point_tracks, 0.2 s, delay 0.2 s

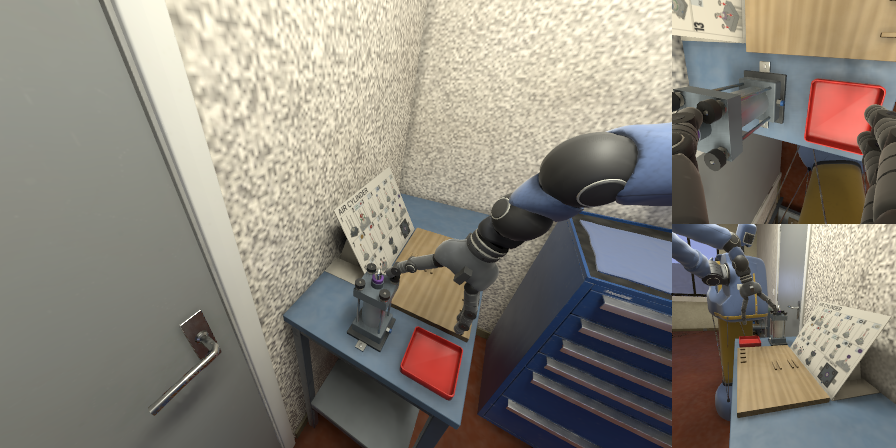R 207 164 551, -29 67 68, 79 57 -22, 152, tips 0 -94 176, 15 91 178, -15 91 178. Base. Camera 619, 0 -83 -55
0: (459.7, 266.2, 0.470)
1: (393.9, 271.9, 0.571)
2: (460.2, 320.0, 0.532)
3: (0.000, -0.094, 0.176)
4: (0.015, 0.091, 0.178)
5: (-0.015, 0.091, 0.178)
base: (0.000, 0.000, 0.000)

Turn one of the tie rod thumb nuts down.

0: (464.4, 261.3, 0.483)
1: (399.6, 268.1, 0.585)
2: (464.9, 314.5, 0.545)
3: (0.000, -0.091, 0.178)
